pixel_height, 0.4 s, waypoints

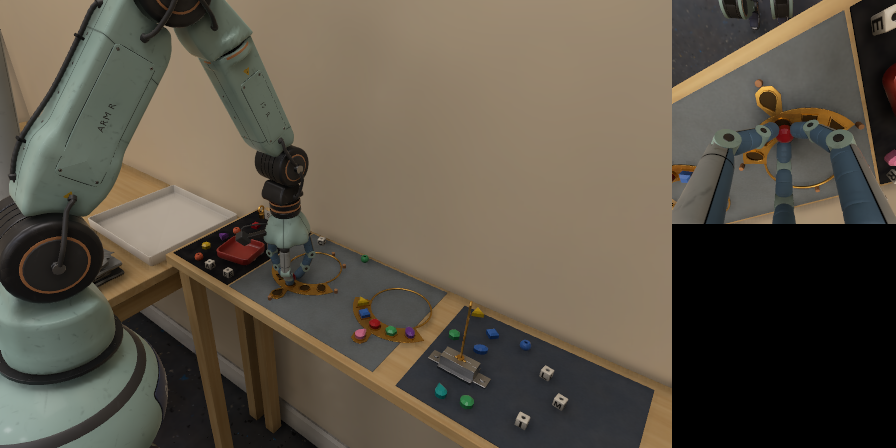R -93 582 788, 2 100 1, 7 -1 100, 15, tips 0 -15 146, 14 9 146, -13 8 147. Camera 608, 0 50 86, 100 0 0

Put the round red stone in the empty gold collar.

R289277019501500499485t500510496i486493493m514493493
